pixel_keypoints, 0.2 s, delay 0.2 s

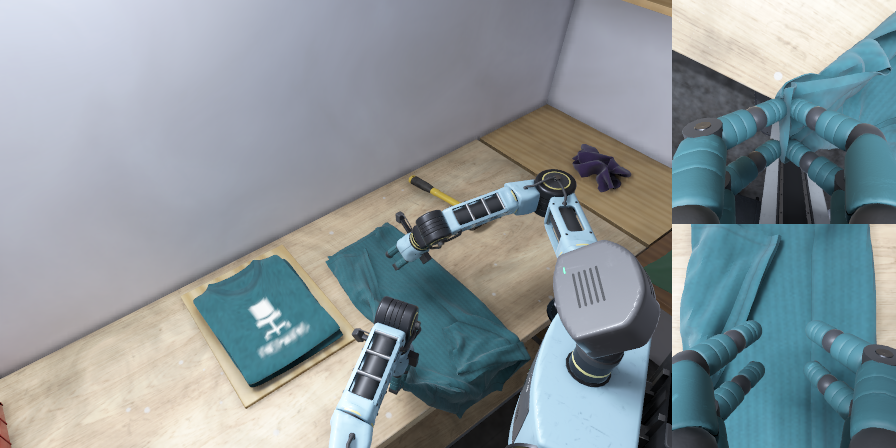R 179 88 1385, -22 36 91, 83 -43 36, 32, tips 19 -24 132, 19 24 131, -19 24 131, -19 -24 131. L 122 329 1091, 5 71 70, 47 -64 61, 0, tips 18 10 129, 19 -5 127, -19 -8 128, -19 7 128. Base. Camera 2049, -5 -71 -71

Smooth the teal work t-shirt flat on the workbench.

R589523504566549504581538503i500499500m500500500r500501500 L563676507563716506559727506t500481490i500524485m500526484r500474484 B506502516
